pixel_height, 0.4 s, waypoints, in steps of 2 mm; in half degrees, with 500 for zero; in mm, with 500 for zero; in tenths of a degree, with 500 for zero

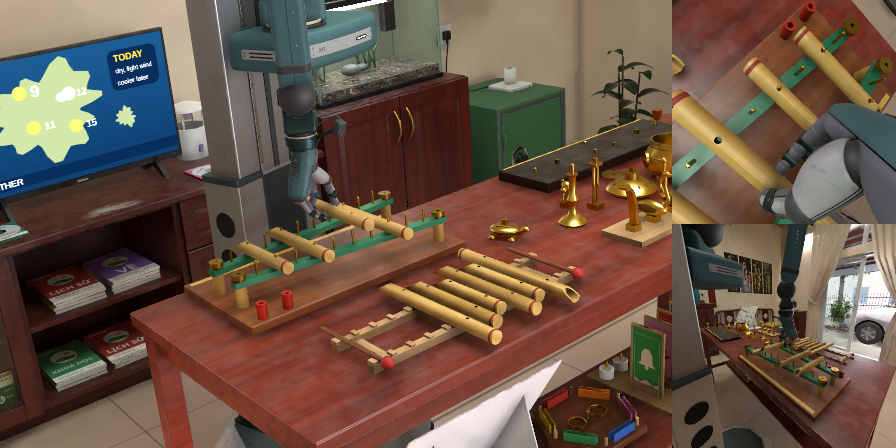R -77 637 1756, 48 80 36, -64 60 -48, 8, tips 15 30 124, 15 62 125, 6 45 63. Base. Camera 1551, -4 36 93, 100 10 0

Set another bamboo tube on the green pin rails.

R327212452500500500492t502517494i503484494m500500500 B500500500
